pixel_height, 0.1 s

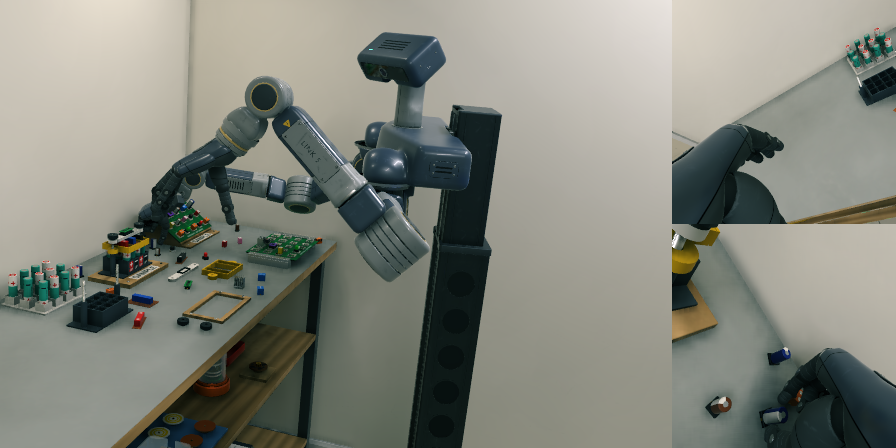R -469 625 1972, -1 98 20, -100 0 -6, 13, tips 15 27 124, 15 67 126, 7 43 74, -10 40 66, -22 39 59. L -207 320 1172, 0 100 0, 100 0 -5, 96, tips 15 12 123, 21 -106 124, 4 -106 125, -13 -107 122, -28 -104 102. Base. Camera 650, 2 26 97, 100 -9 0

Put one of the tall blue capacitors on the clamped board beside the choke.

R152239025500500500498t500502500i500497500m500500500r500500500l500500500 L195214330500500500500 B500500500
